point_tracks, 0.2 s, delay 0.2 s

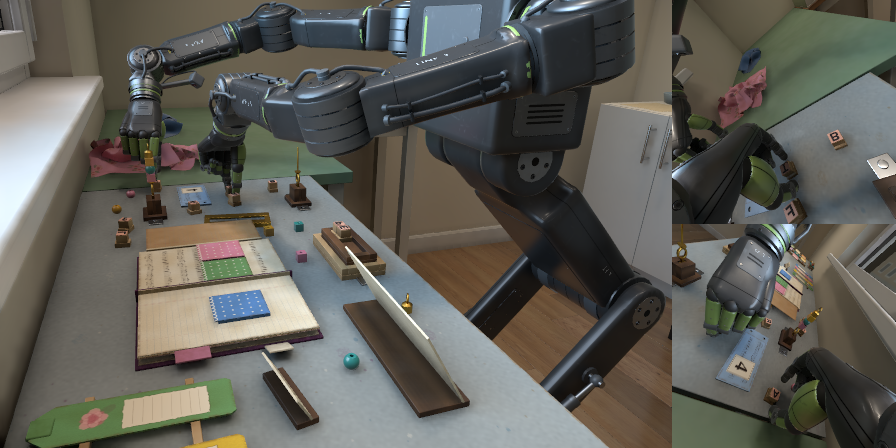R -366 -109 1048, -3 94 35, 18 35 -92, 22, tips 15 21 124, 15 73 126, 6 43 74, -10 40 66, -22 39 60. L -208 -74 1032, -2 93 36, 50 32 -81, 18, tips 15 -23 124, 15 -70 125, 6 -43 74, -10 -40 66, -22 -39 60. Base. Camera 330, 2 -93 -36
0: (148.6, 108.8, 1.006)
1: (155.6, 166.3, 1.068)
2: (152.7, 171.6, 1.029)
3: (0.015, 0.021, 0.124)
4: (0.015, 0.073, 0.126)
5: (0.006, 0.043, 0.074)
6: (-0.010, 0.040, 0.066)
7: (-0.022, 0.039, 0.060)
10: (227.0, 125.7, 0.988)
11: (233.9, 188.6, 1.016)
12: (227.4, 183.6, 1.047)
13: (0.015, -0.023, 0.124)
14: (0.015, -0.070, 0.125)
15: (0.006, -0.043, 0.074)
16: (-0.010, -0.040, 0.066)
17: (-0.022, -0.039, 0.060)
base: (0.000, 0.000, 0.000)

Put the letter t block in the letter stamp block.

0: (148.5, 108.8, 1.006)
1: (155.6, 166.3, 1.068)
2: (152.6, 171.7, 1.029)
5: (0.006, 0.044, 0.073)
10: (227.3, 129.5, 0.991)
11: (234.1, 192.1, 1.019)
12: (227.6, 186.9, 1.050)
15: (0.006, -0.043, 0.075)
17: (-0.021, -0.039, 0.060)
